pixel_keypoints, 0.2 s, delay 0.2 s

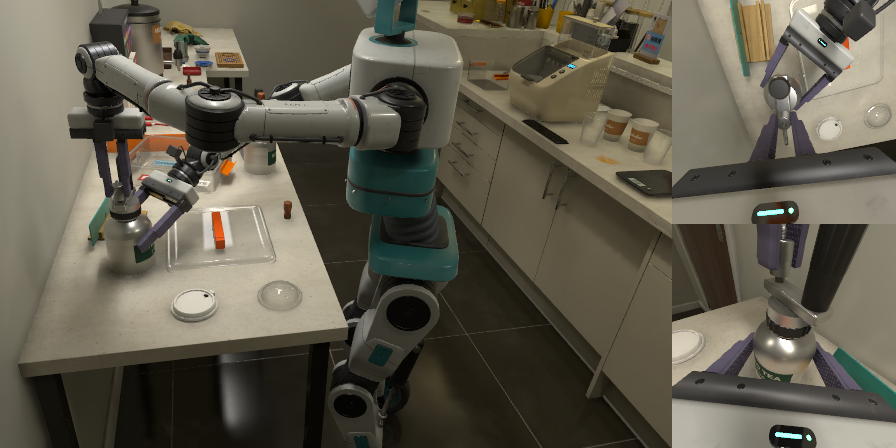R -457 26 1183, -54 73 -43, -82 -33 47, 99. L -443 -69 1096, -7 86 50, 99 -2 16, 23. Base. Camera 1521, 7 -86 -50

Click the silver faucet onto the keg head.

R329459500308529502276503498 L274368503289452501278452504 B500500500
